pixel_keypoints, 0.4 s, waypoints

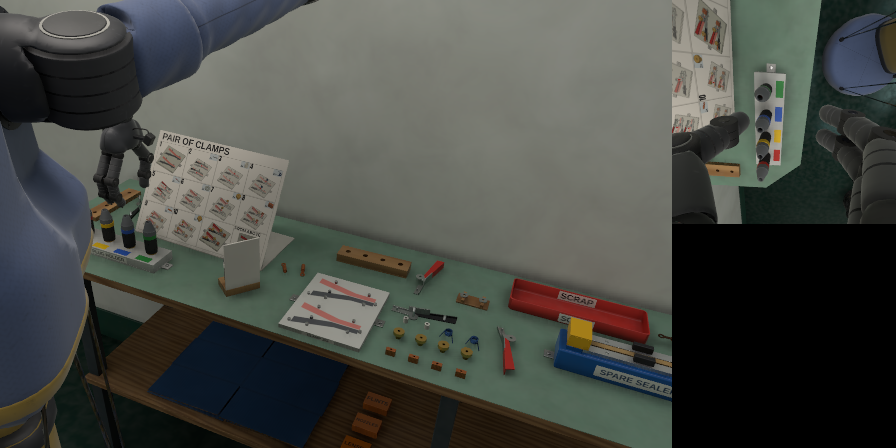R -497 -85 1360, -5 86 51, -38 45 -81, 79, tips 0 -51 176, 15 50 178, -15 50 178. Base. Camera 863, 6 -87 -49

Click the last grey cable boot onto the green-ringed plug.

done
